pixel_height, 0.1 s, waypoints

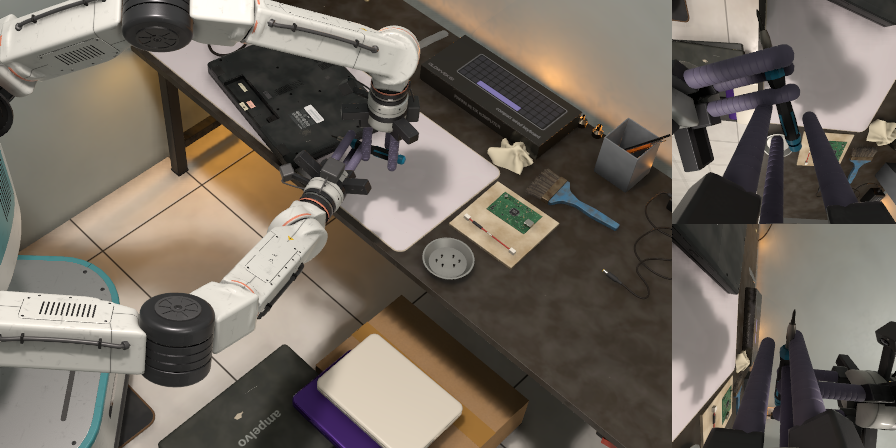R 77 1433 1336, 44 0 90, -73 -59 35, 21. L 120 1426 1301, -1 100 1, 44 0 90, 44. Camera 1582, 2 78 62, 100 -3 0

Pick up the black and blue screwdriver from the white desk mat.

R357142149500500500479 L381154156500500500505
